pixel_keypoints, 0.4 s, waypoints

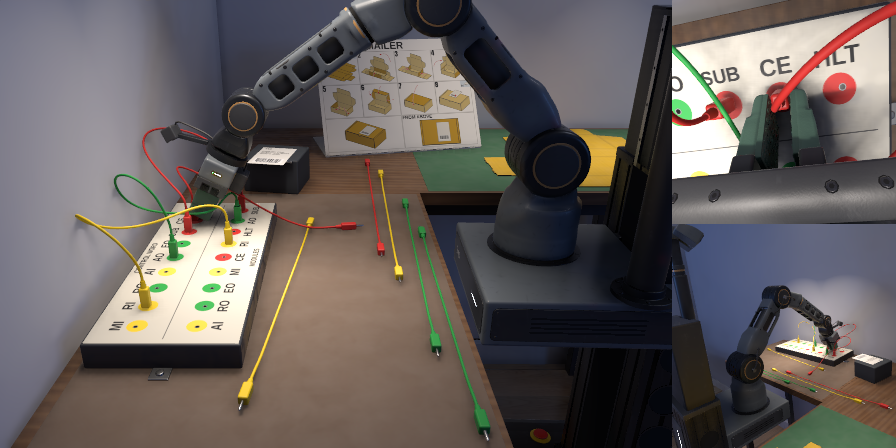R -231 -28 1033, -45 82 35, 0 -40 92, 14. Base. Camera 442, 0 -92 -40

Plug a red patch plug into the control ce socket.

R394380499365477492371462505
